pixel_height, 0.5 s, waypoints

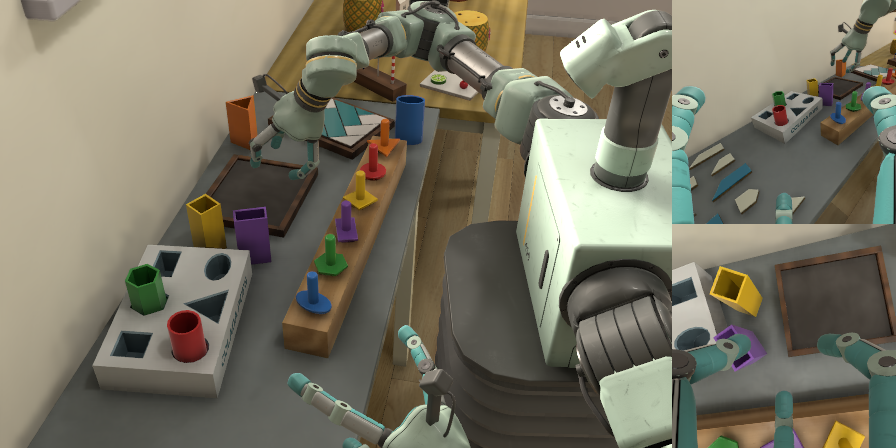R -122 758 1110, -44 88 15, 76 29 58, 67, tips 0 -41 146, 36 21 146, -36 21 147. L 10 642 499, -59 14 79, 72 -35 60, 142, tips 0 82 147, 71 -41 147, -71 -41 147. Base. Camera 943, -1 64 77, 100 2 0

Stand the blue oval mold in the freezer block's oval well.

R349107194505531499501t500500500i500500500m500500500 L355389302500500500500 B500500500
